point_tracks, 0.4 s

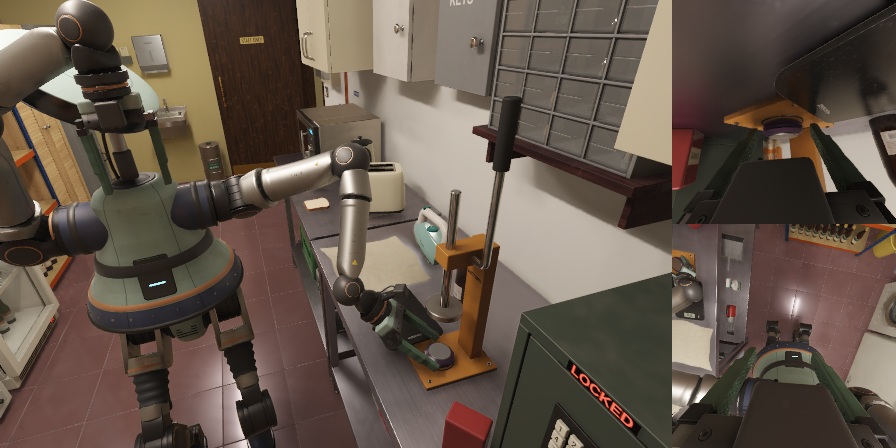R -332 -71 623, 6 88 48, -93 22 -28, 80. L 210 272 807, 80 59 10, 24 -47 85, 75. Camera 668, -6 -88 -48
0: (111.8, 107.1, 0.566)
1: (168.3, 175.2, 0.638)
2: (103.5, 186.3, 0.609)
10: (388.1, 317.6, 0.795)
11: (432.2, 332.7, 0.847)
12: (431.4, 366.2, 0.767)

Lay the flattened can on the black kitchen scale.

10: (394.0, 319.3, 0.794)
11: (437.5, 336.3, 0.843)
12: (437.3, 366.2, 0.771)
